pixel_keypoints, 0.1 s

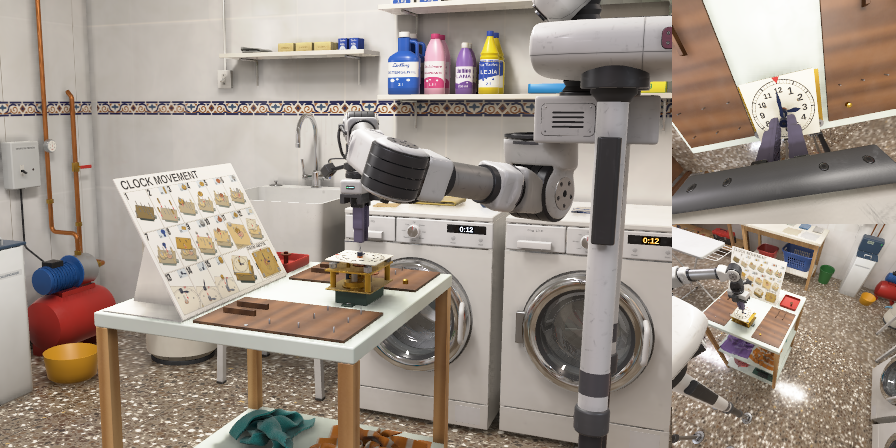R 51 26 1586, 1 99 16, 40 -15 90, 11. Base. Camera 403, 0 -99 -16

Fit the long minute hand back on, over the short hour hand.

R524434500522521504525518497 B500500500
